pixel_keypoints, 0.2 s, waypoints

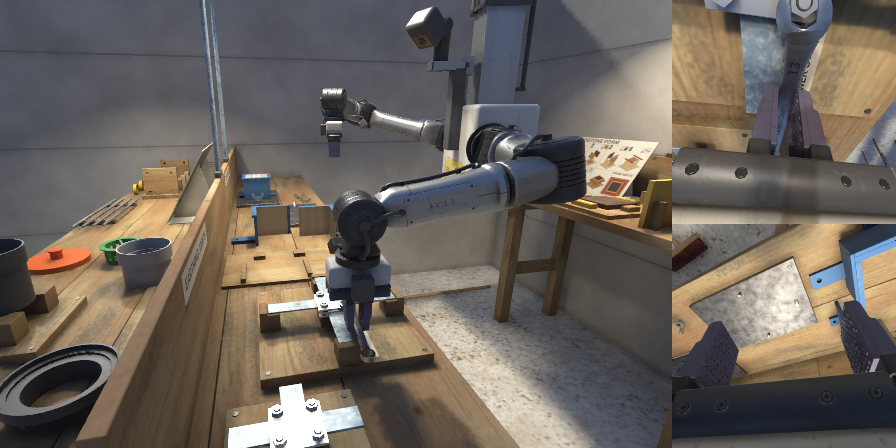R -5 -251 1262, 0 96 29, -1 29 -96, 94. L 33 155 593, 0 96 30, 99 -4 15, 13. Base. Camera 394, 0 -96 -29

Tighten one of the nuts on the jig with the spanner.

R497338500 L520536505524636503512638506 B500500500
